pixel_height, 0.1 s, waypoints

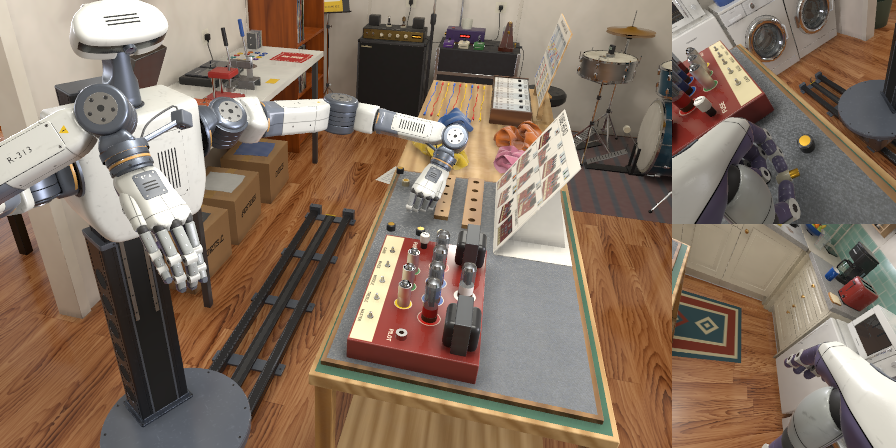R -225 452 651, 0 100 0, 70 0 -71, 96, tips 15 -12 123, 21 106 124, 4 106 125, -13 107 122, -28 104 102. L 222 730 1302, -23 96 14, 45 -3 89, 2, tips 18 -34 107, 19 -57 108, 7 -44 67, -10 -41 60, -22 -40 55. Base. Camera 788, 1 51 86, 100 -2 0

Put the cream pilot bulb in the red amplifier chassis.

R174258336 L412203108495492477498t500499500i500503499m500500500r500500500l500500500 B500501500
